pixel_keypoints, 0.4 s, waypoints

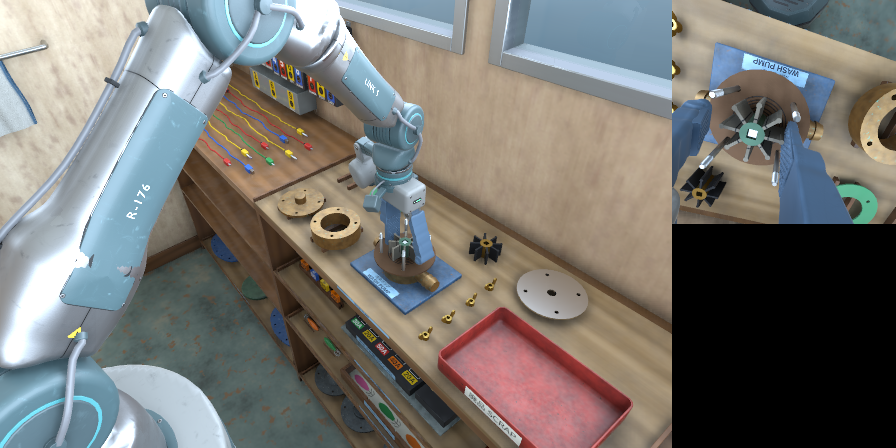R 115 28 888, 8 77 63, -58 -48 66, 75. Base. Camera 676, -8 -77 -64

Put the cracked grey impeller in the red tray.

R557447501567532515548510489 B500500500
